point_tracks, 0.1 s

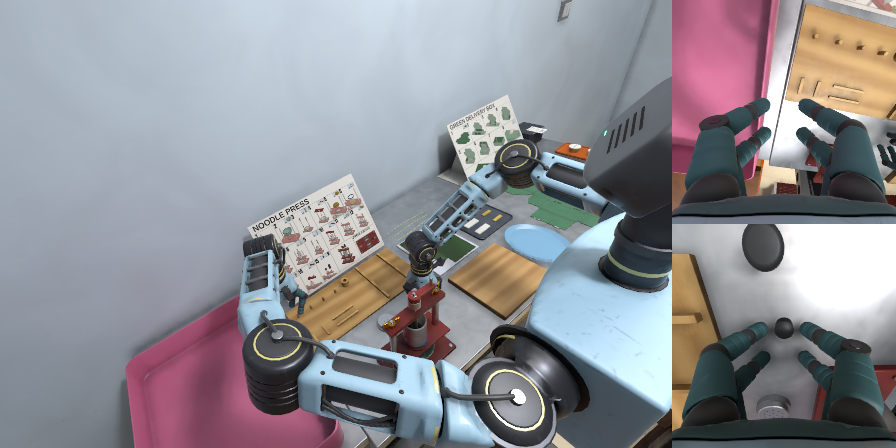R 266 234 972, 19 78 59, 55 41 -72, 32, tips 19 -24 131, 19 24 131, -19 24 131, -19 -24 131. L -123 231 824, 17 77 61, 69 -54 49, 28, tips 18 22 131, 19 -22 131, -19 -23 131, -19 23 131. Base. Camera 832, -17 -78 -61
0: (420.6, 272.2, 0.901)
1: (415.4, 294.3, 0.991)
2: (428.1, 304.2, 0.953)
3: (0.019, -0.024, 0.131)
4: (0.019, 0.024, 0.131)
5: (-0.019, 0.024, 0.131)
6: (-0.019, -0.024, 0.131)
10: (274.6, 281.1, 0.751)
11: (294.9, 305.5, 0.836)
12: (280.8, 317.9, 0.813)
13: (0.018, 0.022, 0.131)
14: (0.019, -0.022, 0.131)
15: (-0.019, -0.023, 0.131)
16: (-0.019, 0.023, 0.131)
base: (0.000, 0.000, 0.000)

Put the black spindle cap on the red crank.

0: (420.6, 272.3, 0.901)
1: (416.5, 295.3, 0.988)
2: (426.9, 303.5, 0.957)
3: (0.019, -0.019, 0.131)
4: (0.019, 0.019, 0.131)
5: (-0.019, 0.019, 0.131)
6: (-0.019, -0.019, 0.131)
10: (274.6, 281.2, 0.751)
11: (294.9, 305.5, 0.836)
12: (280.7, 318.0, 0.813)
15: (-0.019, -0.022, 0.131)
